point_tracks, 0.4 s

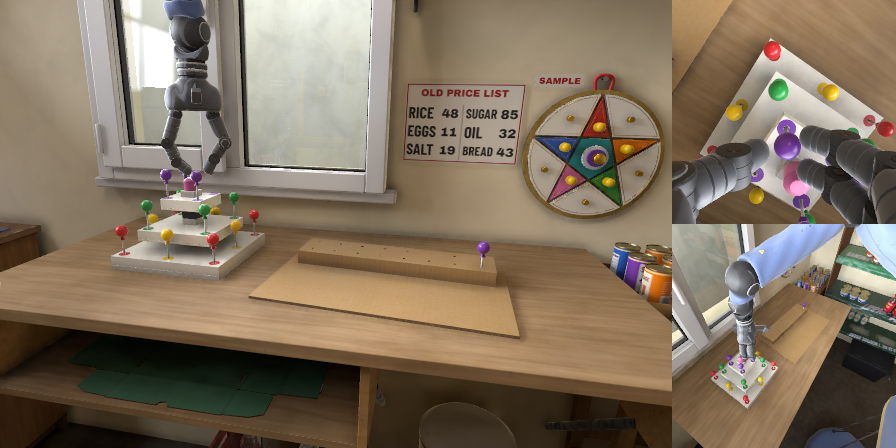R -297 -126 913, -3 97 25, -95 5 -30, 23, tips 0 -24 176, 15 22 178, -15 22 178. Base. Camera 1196, 2 -96 -26
0: (193.2, 106.1, 0.883)
1: (206.8, 164.0, 0.920)
2: (185.7, 164.2, 0.907)
3: (0.000, -0.024, 0.176)
4: (0.015, 0.022, 0.178)
5: (-0.015, 0.022, 0.178)
base: (0.000, 0.000, 0.000)

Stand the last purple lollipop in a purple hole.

0: (221.5, 90.6, 0.853)
1: (235.5, 151.1, 0.891)
2: (211.8, 151.1, 0.876)
3: (0.000, -0.025, 0.177)
4: (0.015, 0.025, 0.179)
5: (-0.015, 0.024, 0.178)
